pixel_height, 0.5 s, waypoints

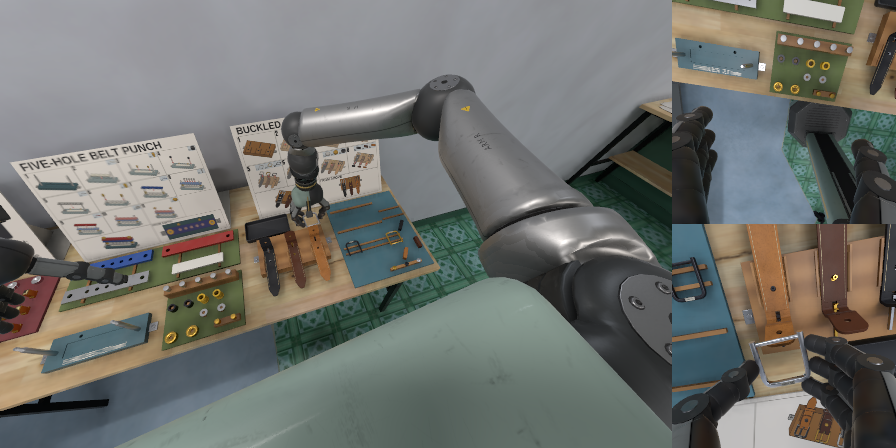R -84 588 453, -1 100 -1, -98 -2 -22, 46, tips 0 -33 145, 23 27 147, 0 31 146, -23 24 146. L -442 362 120, 0 100 0, 93 0 37, 126, tips 0 76 145, 23 -74 147, 0 -74 147, -23 -74 147. Base. Head -22 54. Camera 708, 0 81 59, 100 0 0

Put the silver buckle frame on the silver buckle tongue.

R274225121500501500485t500508498i500495499m500496499r500498500 L061294346 B500500500 E501500
